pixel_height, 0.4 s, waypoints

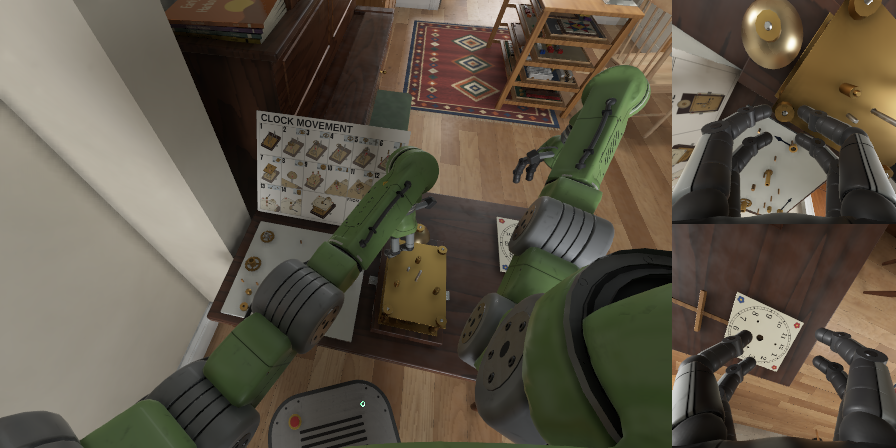R 484 544 473, 0 100 0, -21 0 98, 69, tips 18 -43 146, 18 43 147, -18 43 147, -18 -43 147. L 136 633 380, 0 100 0, 34 0 -94, 28, tips 19 22 147, 18 -22 147, -18 -21 147, -18 22 147. Base. Camera 748, 0 82 57, 100 0 0

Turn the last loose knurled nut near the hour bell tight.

R533189204500500500501i500500500m500500500r500500500 L393244116500419500501t500500500m500500500r500500500 B500500500
